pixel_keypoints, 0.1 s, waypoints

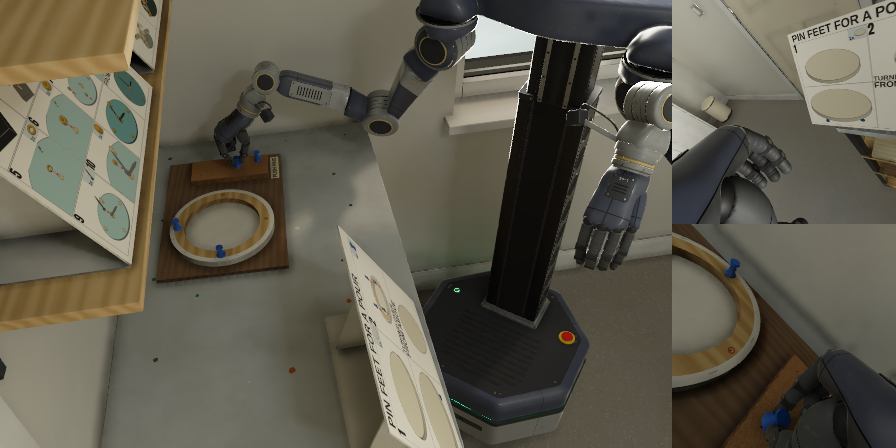R -259 -165 1675, 6 72 69, -95 26 -19, 1, tips 15 34 124, 16 55 125, 6 44 67, -10 40 59, -21 39 54. L 409 36 1040, 5 72 69, 55 -60 58, 45, tips 15 -17 124, 21 -77 125, 4 -77 125, -13 -77 121, -27 -79 109. Base. Camera 1088, -5 -72 -69

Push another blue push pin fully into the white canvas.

R384338478395396479391398479t501508498i501492497m500500498r500500499l500500499 L771449500758516498747550501t500500500i500500500m500501500l500500500 B500500501
